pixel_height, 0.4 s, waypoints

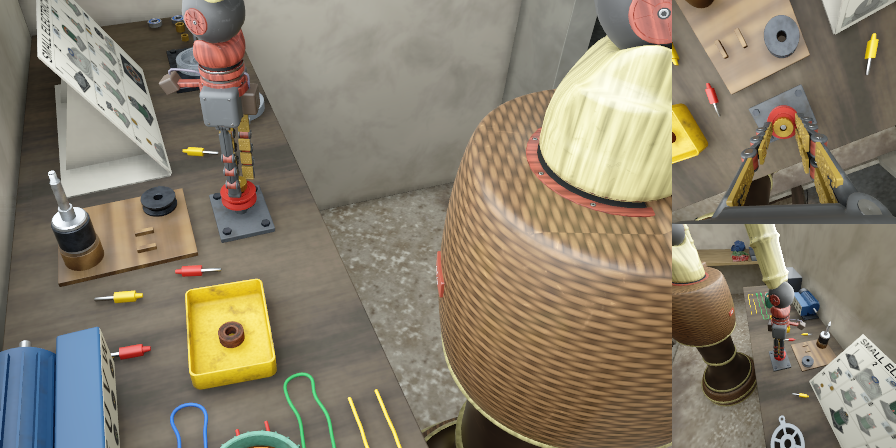R -164 617 799, 0 100 0, 8 0 100, 37. Camera 699, 0 67 74, 100 1 0

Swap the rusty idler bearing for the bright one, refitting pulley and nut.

R235175082500404500499
